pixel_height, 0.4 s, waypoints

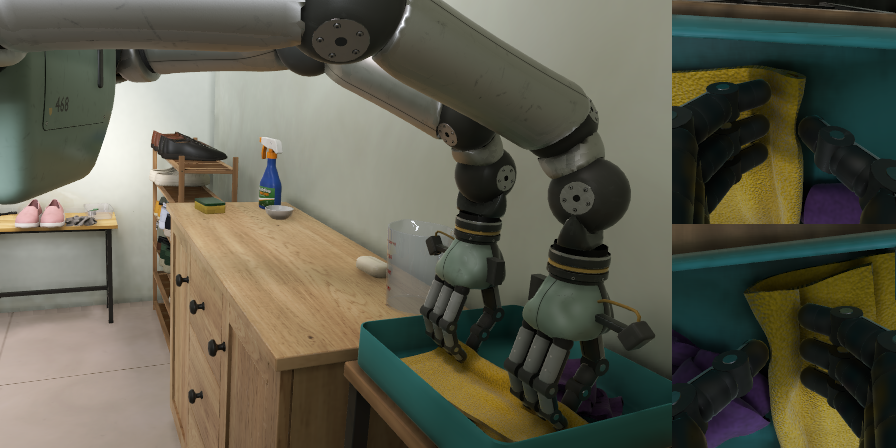R 269 308 547, 3 100 -1, -92 2 -39, 19, tips 0 -19 145, 23 17 146, 0 17 146, -23 17 146. L 197 311 699, 0 100 0, 92 1 39, 18, tips 0 19 145, 23 -17 146, 0 -17 146, -23 -17 147. Base. Camera 353, 2 22 98, 100 -7 0

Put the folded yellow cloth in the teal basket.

R558394053500500500513t500492500i500508500m500508500r500508500 L463334051500500500512t500507500i500492500m500493500r500493500
